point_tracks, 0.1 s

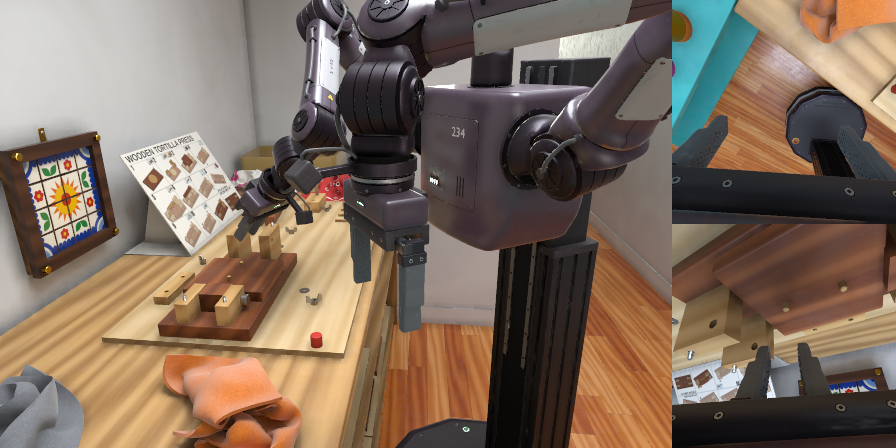R -183 15 970, -51 63 59, -54 29 -79, 27. L 53 76 522, 4 95 32, -34 -29 89, 110. Base. Camera 1279, -4 -95 -32
0: (270.8, 191.1, 0.900)
1: (253.3, 226.8, 0.989)
2: (237.6, 233.7, 0.952)
10: (381.3, 186.4, 0.483)
11: (359.7, 269.7, 0.580)
12: (411.3, 319.9, 0.463)
base: (0.000, 0.000, 0.000)

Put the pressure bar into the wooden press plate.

0: (266.1, 190.3, 0.900)
1: (254.7, 225.7, 0.997)
2: (229.9, 235.2, 0.944)
10: (382.3, 186.2, 0.483)
11: (360.4, 269.6, 0.579)
12: (412.2, 319.8, 0.463)
